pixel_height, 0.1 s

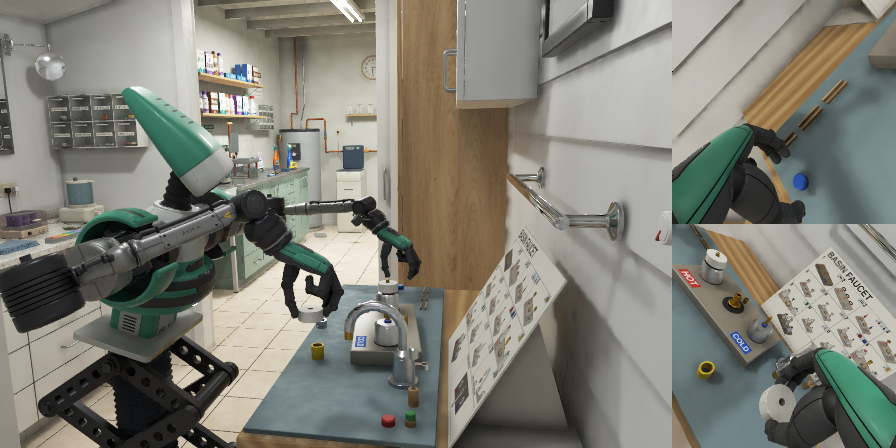R -52 319 950, 1 100 -1, 97 -1 24, 39, tips 15 18 124, 24 72 126, 6 72 125, -10 41 57, -22 40 52. L 172 416 1539, 3 100 -1, -90 4 43, 55, tips 15 -12 124, 24 -81 125, 6 -82 125, -10 -40 66, -21 -39 60. Base. Camera 470, 0 17 99, 100 2 0

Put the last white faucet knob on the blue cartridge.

R332293167500500500485t501517497i499491498m500492497r500500500l500501499 L398273054500500500500t500500500i500500500m500500500r500500499l500500500 B500500500
